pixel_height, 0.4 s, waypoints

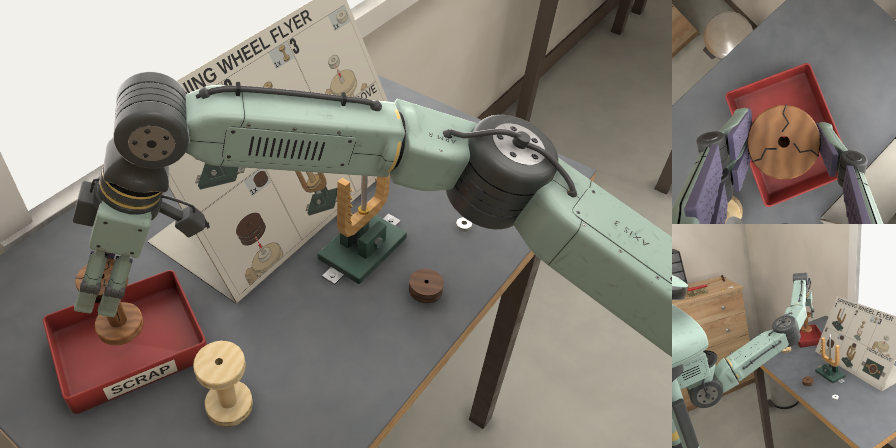R -281 614 510, -42 91 -4, -10 0 99, 56. Base. Camera 763, -1 72 70, 100 1 0

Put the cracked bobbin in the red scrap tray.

R107294119500500500492 B500500500
